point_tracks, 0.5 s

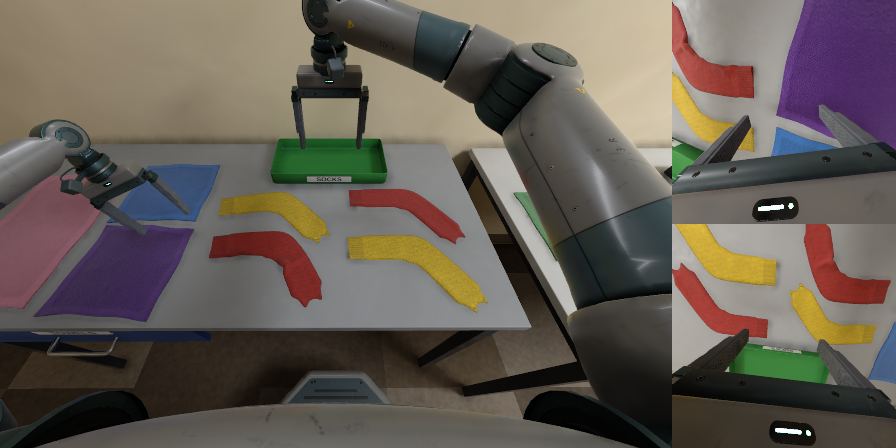R -13 -205 612, 0 62 79, -100 0 0, 128. L -488 -13 689, 31 62 72, -90 43 1, 128. Base. Head 0 52. Camera 1419, 0 -62 -79
0: (329.0, 91.7, 0.518)
1: (359.4, 141.4, 0.612)
2: (300.5, 141.4, 0.612)
10: (122.6, 187.7, 0.603)
11: (139.0, 229.8, 0.690)
12: (185.7, 207.3, 0.688)
base: (0.000, 0.000, 0.000)
head: (0.000, 0.902)

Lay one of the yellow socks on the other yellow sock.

10: (167.0, 165.3, 0.635)
11: (170.8, 205.8, 0.723)
12: (219.0, 191.6, 0.725)
